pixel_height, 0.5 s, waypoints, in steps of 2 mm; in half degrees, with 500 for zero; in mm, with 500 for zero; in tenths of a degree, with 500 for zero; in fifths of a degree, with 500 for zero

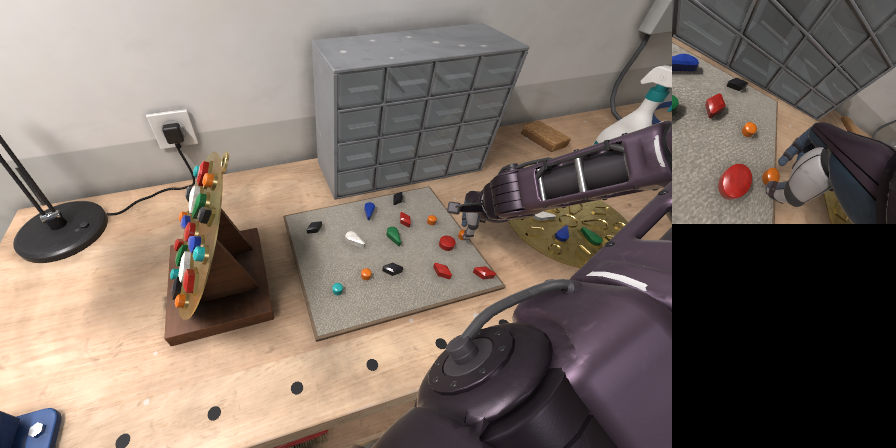R 263 492 460, 0 100 0, 16 0 99, 13, tips 13 21 105, 13 57 106, 6 37 62, -9 34 55, -18 33 50. Base. Head -43 46. Camera 1408, 0 72 69, 100 0 0

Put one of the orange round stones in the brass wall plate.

R464230453500500500487t500507499i501489499m500500500l500500499 B500500500 E501500
